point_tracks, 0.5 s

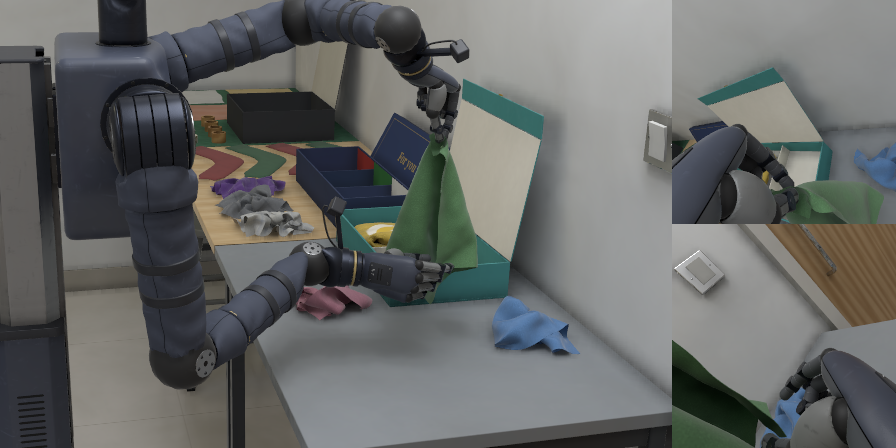R 171 67 1762, 73 -5 68, 67 25 -70, 23, tips 15 21 124, 15 73 125, 6 43 75, -10 40 66, -22 39 59. L 177 -150 1739, 3 93 37, -61 31 -73, 0, tips 16 -42 123, 16 -54 124, 7 -45 63, -10 -43 56, -22 -42 51. Base. Camera 1556, 2 -95 -31
0: (385.8, 267.9, 1.680)
1: (425.8, 258.7, 1.777)
2: (444.2, 265.5, 1.747)
3: (0.015, 0.021, 0.124)
4: (0.015, 0.073, 0.125)
5: (0.006, 0.043, 0.075)
6: (-0.010, 0.040, 0.066)
7: (-0.022, 0.039, 0.059)
10: (440.6, 63.7, 1.694)
11: (437.0, 135.3, 1.732)
12: (443.3, 132.3, 1.746)
13: (0.016, -0.042, 0.123)
14: (0.016, -0.054, 0.124)
15: (0.007, -0.045, 0.063)
16: (-0.010, -0.043, 0.056)
17: (-0.022, -0.042, 0.051)
base: (0.000, 0.000, 0.000)

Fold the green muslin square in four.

0: (389.2, 267.9, 1.688)
1: (428.8, 258.8, 1.784)
2: (447.3, 265.6, 1.754)
3: (0.015, 0.020, 0.124)
4: (0.015, 0.074, 0.125)
6: (-0.010, 0.040, 0.067)
7: (-0.021, 0.039, 0.060)
10: (440.6, 63.6, 1.694)
11: (436.9, 135.3, 1.731)
12: (443.3, 132.2, 1.746)
13: (0.017, -0.053, 0.118)
14: (0.019, -0.042, 0.119)
15: (0.007, -0.044, 0.064)
